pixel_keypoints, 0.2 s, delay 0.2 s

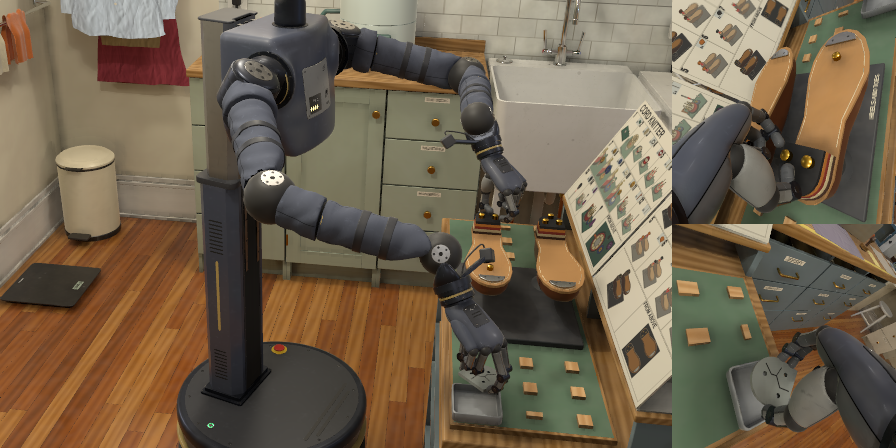R 247 259 1389, -3 90 44, 62 36 -70, 54, tips 16 11 124, 23 80 125, 6 80 125, -10 43 56, -22 42 51. L 349 -10 1754, -3 90 44, -58 -37 72, 13, tips 18 -27 107, 18 -64 108, 7 -44 66, -10 -42 58, -22 -41 52. Base. Camera 923, 3 -90 -44

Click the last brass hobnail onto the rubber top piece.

R650635500629711496655736504t500526496i499490499m500488497r500499500l501499501 L665412498652484500665494497t500500500i499498499m500501508r500501505l501501505 B500500500
